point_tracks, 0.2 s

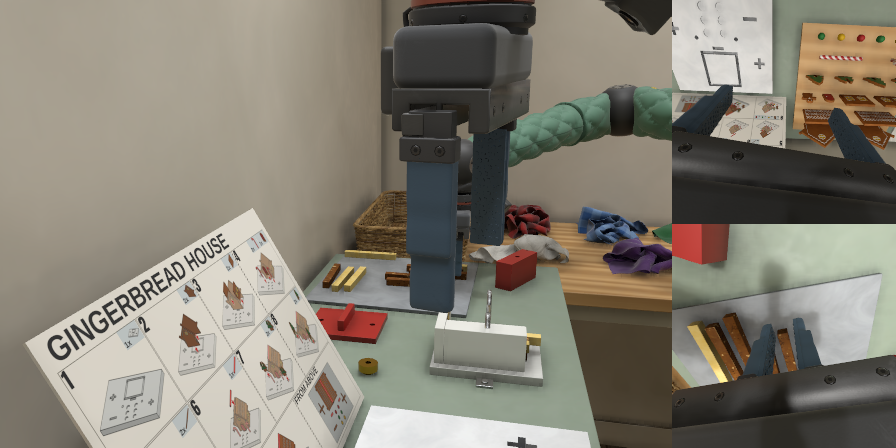R 236 85 1230, 2 97 25, -22 24 -94, 22. L 73 15 356, 2 97 25, -43 24 -87, 110. Base. Camera 453, -2 -97 -25
0: (457.1, 206.6, 1.201)
1: (455.6, 262.9, 1.250)
2: (454.7, 269.4, 1.210)
10: (469.8, 29.3, 0.325)
11: (428.4, 287.6, 0.299)
12: (487.7, 222.7, 0.412)
base: (0.000, 0.000, 0.000)

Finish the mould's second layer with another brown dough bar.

0: (454.9, 209.4, 1.210)
1: (453.4, 265.1, 1.259)
2: (452.4, 271.8, 1.220)
10: (469.8, 29.2, 0.325)
11: (428.6, 287.4, 0.299)
12: (487.9, 222.6, 0.412)
